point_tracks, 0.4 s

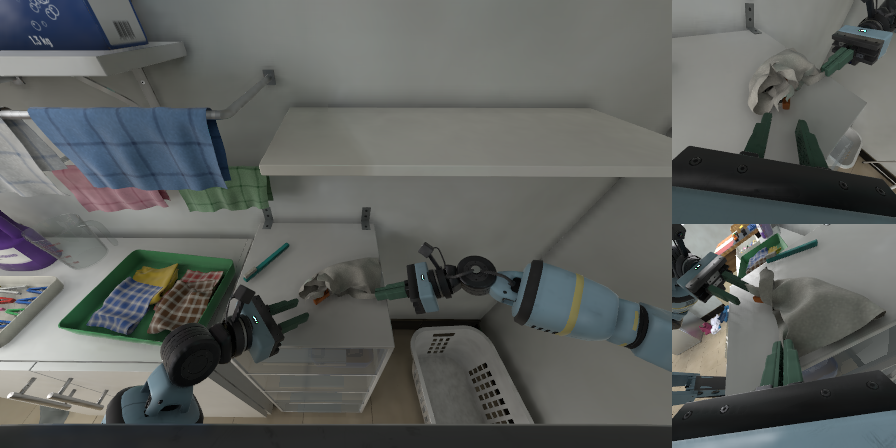R 109 170 545, -88 29 37, 20 -48 85, 2. L -86 196 505, 69 -3 73, 63 53 -57, 33. Base. Head 0 43. Camera 1398, 0 -73 -68
0: (431.1, 283.2, 0.501)
1: (379.7, 296.3, 0.536)
2: (380.0, 289.4, 0.555)
10: (244.5, 330.2, 0.418)
11: (303.1, 318.9, 0.490)
12: (290.7, 301.3, 0.520)
base: (0.000, 0.000, 0.000)
head: (0.001, 0.749)

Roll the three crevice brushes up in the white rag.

0: (431.0, 283.3, 0.501)
1: (379.6, 296.8, 0.535)
2: (379.9, 289.0, 0.556)
10: (252.6, 332.1, 0.424)
11: (308.3, 317.9, 0.500)
12: (294.7, 301.6, 0.529)
head: (-0.002, 0.748)
